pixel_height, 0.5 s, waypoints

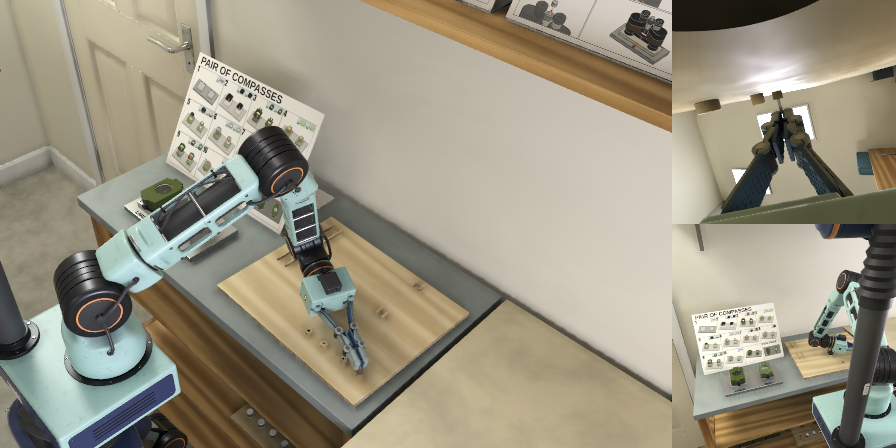R 65 1094 887, 39 24 -89, 92 1 40, 2. Base. Camera 1147, 1 65 76, 100 -2 0

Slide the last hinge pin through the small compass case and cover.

R346326103513496506498 B500500500
